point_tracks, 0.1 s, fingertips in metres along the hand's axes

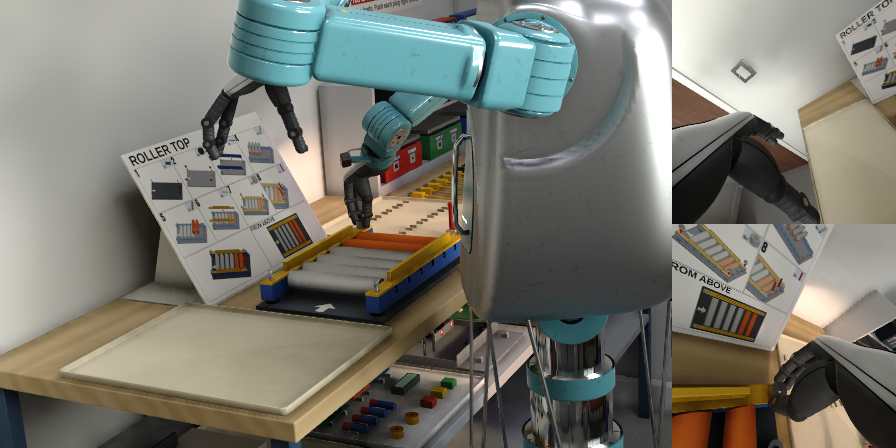R 49 -9 2154, 6 96 26, -39 -21 90, 17, tips 13 30 124, 21 62 125, 4 62 125. L -106 -105 1522, 8 96 26, 99 -3 -17, 96, tips 15 12 123, 21 -106 124, 4 -106 125. Base. Camera 623, -8 -96 -26
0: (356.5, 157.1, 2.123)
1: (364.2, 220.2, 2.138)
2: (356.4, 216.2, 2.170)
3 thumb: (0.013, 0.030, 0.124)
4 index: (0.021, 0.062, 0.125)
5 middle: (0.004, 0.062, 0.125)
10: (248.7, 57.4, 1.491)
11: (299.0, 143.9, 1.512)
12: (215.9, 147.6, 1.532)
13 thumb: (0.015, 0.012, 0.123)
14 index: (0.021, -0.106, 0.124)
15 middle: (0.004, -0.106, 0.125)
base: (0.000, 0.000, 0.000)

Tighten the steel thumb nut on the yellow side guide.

0: (356.2, 157.0, 2.123)
1: (361.4, 219.4, 2.144)
2: (360.0, 216.6, 2.165)
3 thumb: (0.020, 0.046, 0.119)
4 index: (0.021, 0.051, 0.121)
5 middle: (0.005, 0.056, 0.122)
10: (248.8, 57.3, 1.491)
11: (299.1, 143.8, 1.512)
12: (216.0, 147.5, 1.532)
